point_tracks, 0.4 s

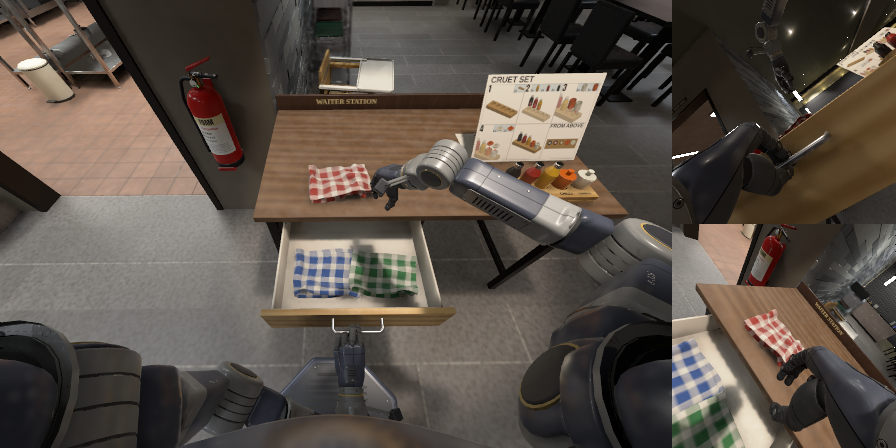R 128 -66 659, 0 58 82, -42 -74 52, 32, tips 15 23 124, 24 70 125, 6 71 125, -10 40 66, -21 39 60. L 51 299 679, 0 -37 93, 0 93 37, 0, tips 16 -42 123, 25 -52 126, 6 -48 123, -10 -42 56, -22 -42 51. Base. Head 0 54. Camera 1451, 0 -58 -82
0: (390.2, 165.0, 0.561)
1: (387.1, 205.8, 0.645)
2: (377.1, 192.5, 0.673)
3: (0.015, 0.023, 0.124)
4: (0.024, 0.070, 0.125)
5: (0.006, 0.071, 0.125)
6: (-0.010, 0.040, 0.066)
7: (-0.021, 0.039, 0.060)
10: (356.7, 368.9, 0.568)
11: (353.1, 331.9, 0.683)
12: (353.3, 326.4, 0.676)
13: (0.016, -0.042, 0.123)
14: (0.025, -0.052, 0.126)
15: (0.006, -0.048, 0.123)
16: (-0.010, -0.042, 0.056)
17: (-0.022, -0.042, 0.051)
base: (0.000, 0.000, 0.000)
head: (0.000, 0.949)

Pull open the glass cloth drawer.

0: (390.0, 165.1, 0.560)
1: (387.0, 205.9, 0.644)
2: (377.0, 192.5, 0.672)
4: (0.024, 0.071, 0.125)
6: (-0.010, 0.041, 0.066)
10: (356.2, 379.2, 0.554)
11: (352.6, 339.5, 0.669)
12: (352.8, 334.1, 0.662)
13: (0.021, -0.077, 0.102)
14: (0.017, -0.027, 0.114)
15: (0.004, -0.034, 0.113)
17: (-0.021, -0.042, 0.051)
